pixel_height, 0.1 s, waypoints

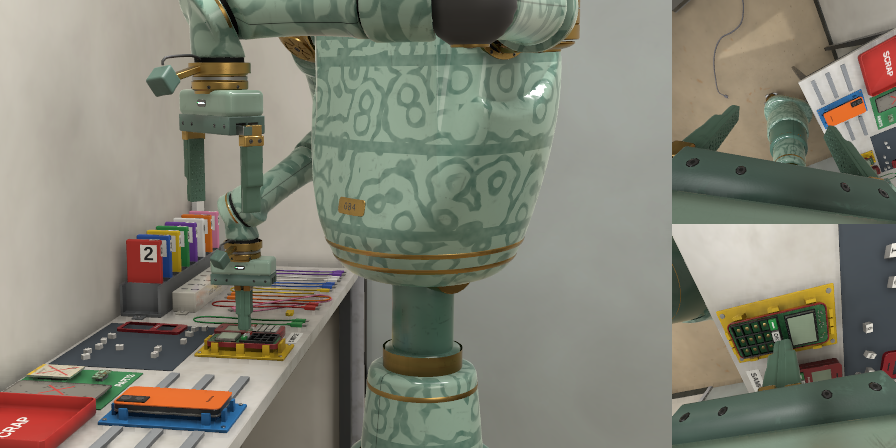R -168 453 1680, 0 100 0, -98 0 17, 0. L -131 143 1082, 0 100 0, -61 0 79, 110. Base. Camera 503, 0 16 99, 100 0 0

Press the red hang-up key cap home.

R225318059498500500517 L222195360 B499500500
